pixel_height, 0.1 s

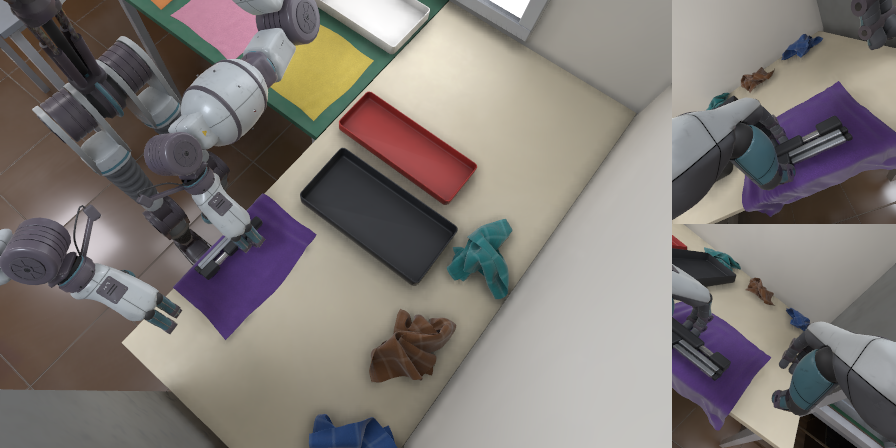R -352 925 162, 7 100 -4, 85 -8 -52, 42, tips 21 27 153, 30 90 155, 6 89 155. L -226 1002 337, 0 100 0, -80 0 59, 36, tips 21 -31 153, 29 -87 154, 6 -89 155. Base. Camera 1047, 0 94 34, 100 0 0

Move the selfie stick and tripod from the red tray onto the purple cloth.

R157306122500500500501t500500500i500500500m500500500 L235235039500500500485t502473492i500519495m500507499 B500500500
